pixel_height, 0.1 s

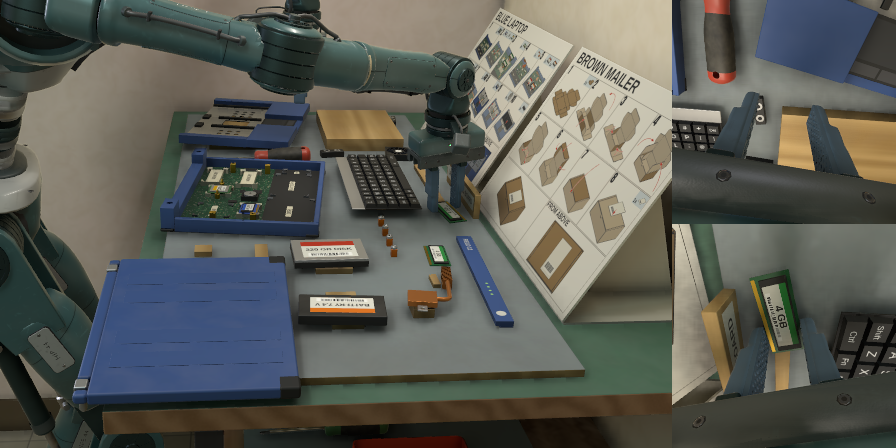R 189 478 1305, 6 99 10, -93 9 -35, 30. L -53 383 1605, 0 100 0, 4 0 100, 44. Base. Camera 506, 1 37 93, 100 -3 0

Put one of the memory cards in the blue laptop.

R443200028500500500488 B500500500
